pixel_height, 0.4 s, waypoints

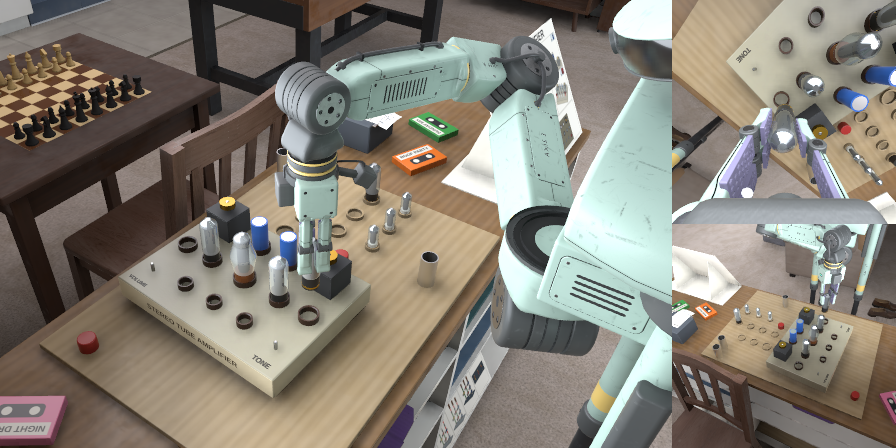R -14 587 668, 0 100 1, -23 -1 97, 28. Base. Camera 785, 2 62 78, 100 -4 0

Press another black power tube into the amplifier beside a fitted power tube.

R308275158499500500489 B499500500
